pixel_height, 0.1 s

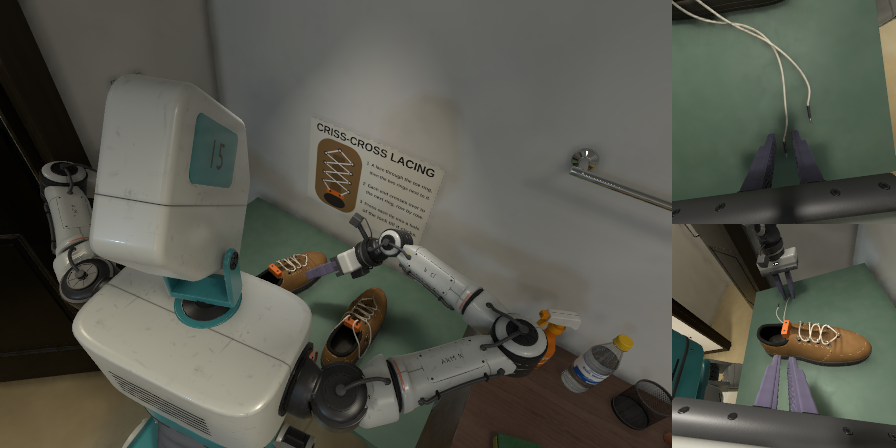R 10 751 601, -68 71 19, 59 39 71, 12. L -311 912 777, 0 100 0, -64 0 -77, 27. Base. Camera 924, 6 68 73, 100 -9 0

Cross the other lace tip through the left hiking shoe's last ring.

R312272173 L213256011500500500474 B500500500
